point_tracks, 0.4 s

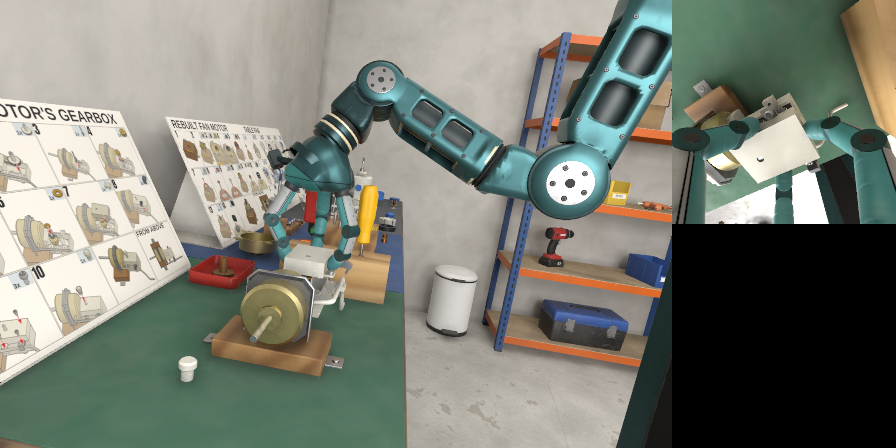R -35 40 621, -13 97 20, 92 4 38, 53, tips 0 -36 152, 27 15 151, -33 19 152. Camera 1077, 13 -97 -20
0: (320.6, 166.9, 0.597)
1: (285.4, 251.0, 0.607)
2: (334.3, 251.8, 0.635)
3: (0.000, -0.036, 0.152)
4: (0.027, 0.015, 0.151)
5: (-0.033, 0.019, 0.152)

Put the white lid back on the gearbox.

0: (319.6, 169.9, 0.596)
1: (289.7, 254.1, 0.609)
2: (328.5, 254.5, 0.632)
3: (0.000, -0.015, 0.145)
4: (0.008, 0.007, 0.144)
5: (-0.007, 0.000, 0.140)
